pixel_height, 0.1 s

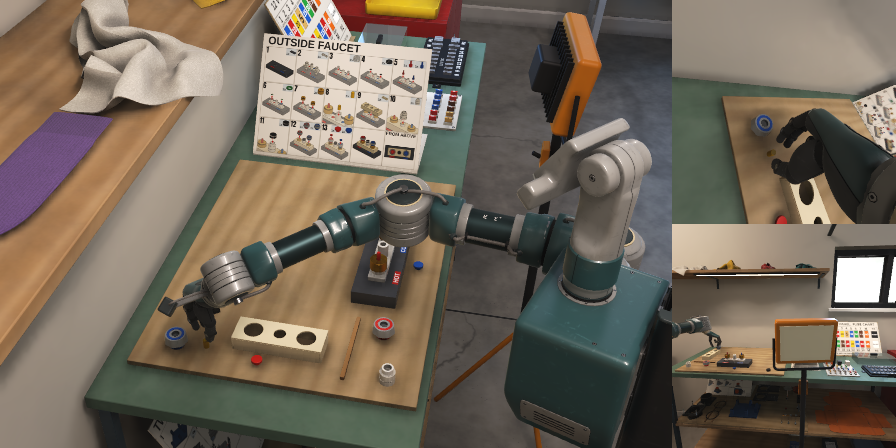R -243 1087 1114, 1 100 1, -54 0 84, 25, tips 15 27 124, 23 67 125, 6 67 125, -10 40 66, -22 39 60. Base. Camera 1152, 0 60 80, 100 0 0

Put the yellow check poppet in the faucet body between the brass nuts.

R204329061500500500501t500500500i500500500m500500500r500500500l500500500 B500500500
